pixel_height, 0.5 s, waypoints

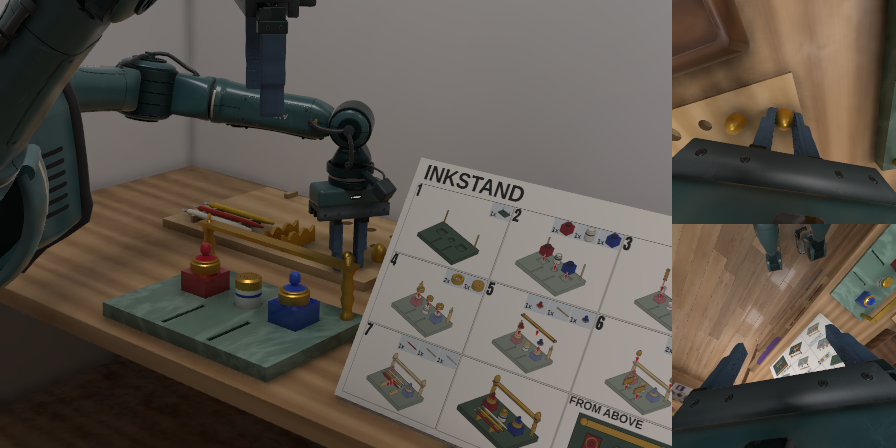R -60 211 1020, 0 100 0, -17 0 98, 110. L 34 583 1572, 0 100 0, -93 0 -36, 23. Base. Camera 613, 1 32 95, 100 -3 0

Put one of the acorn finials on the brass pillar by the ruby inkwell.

L338204118499498500477
